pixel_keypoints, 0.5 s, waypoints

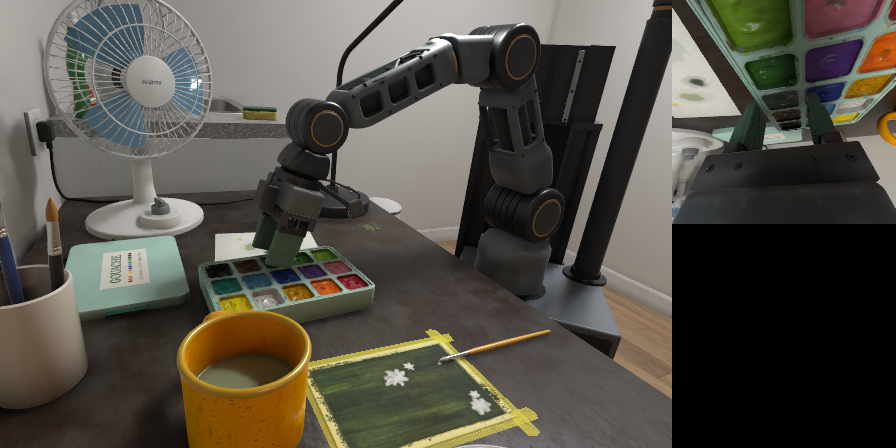R -92 37 591, -35 92 17, 46 33 -83, 53. Camera 298, 7 -94 -35

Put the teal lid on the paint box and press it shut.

R460404485426512470439531505
